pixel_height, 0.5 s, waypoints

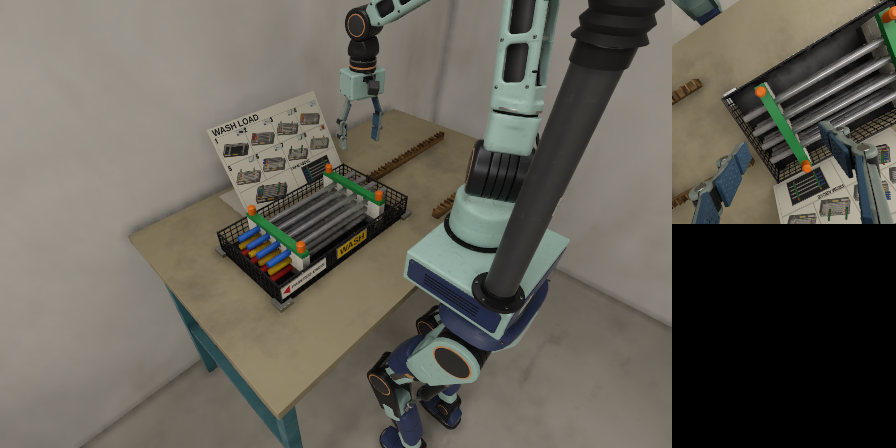R 59 472 899, -1 100 0, -86 0 -50, 90. Base. Camera 752, -1 65 76, 100 1 0

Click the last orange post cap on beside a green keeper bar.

done
